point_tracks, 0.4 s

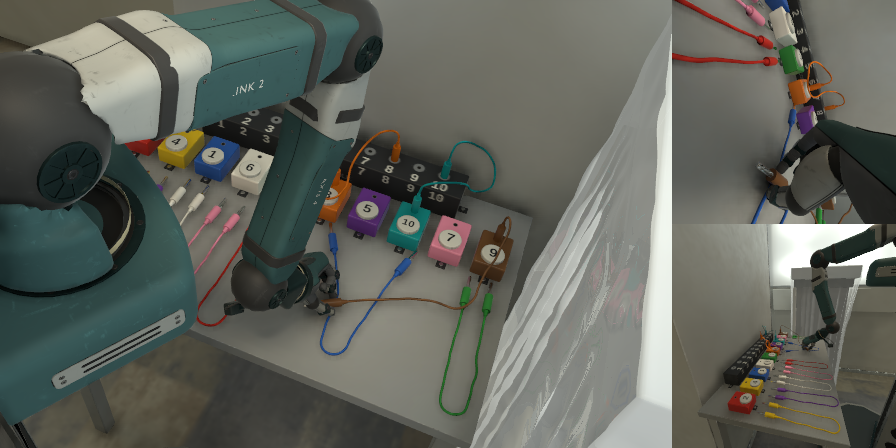R -10 128 1116, 41 64 65, 20 -76 62, 8, tips 13 30 124, 16 63 125, 6 43 74. Base. Camera 1653, 9 -66 -75
0: (297.1, 256.0, 1.038)
1: (327.3, 307.0, 1.107)
2: (330.8, 293.0, 1.124)
3: (0.013, 0.030, 0.124)
4: (0.016, 0.063, 0.125)
5: (0.006, 0.043, 0.074)
base: (0.000, 0.000, 0.000)

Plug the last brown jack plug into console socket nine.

0: (317.9, 251.2, 1.032)
1: (326.3, 303.9, 1.111)
2: (332.2, 295.1, 1.122)
3: (0.016, 0.038, 0.123)
4: (0.016, 0.056, 0.124)
5: (0.006, 0.043, 0.071)
